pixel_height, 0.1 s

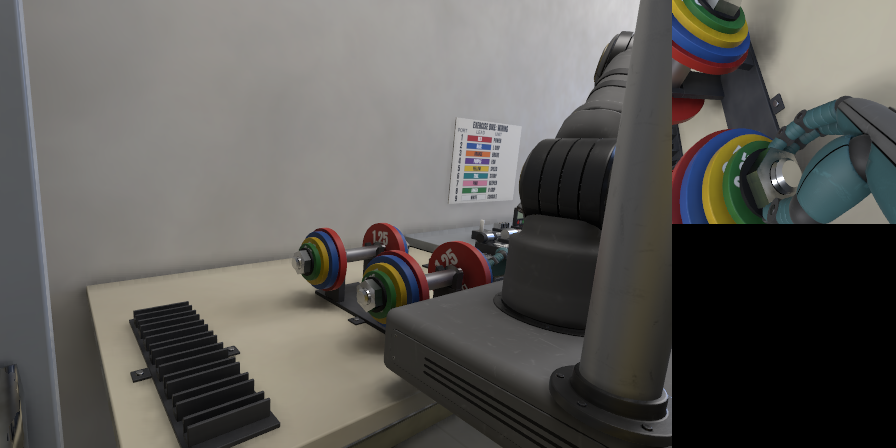R 273 201 710, -82 0 -57, -36 79 50, 34, tips 1 16 103, 21 60 105, 8 67 106. Base. Camera 301, 1 18 98, 100 -4 0

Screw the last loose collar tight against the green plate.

R475268097462499472486t521539484i497485496m496476492 B500500500
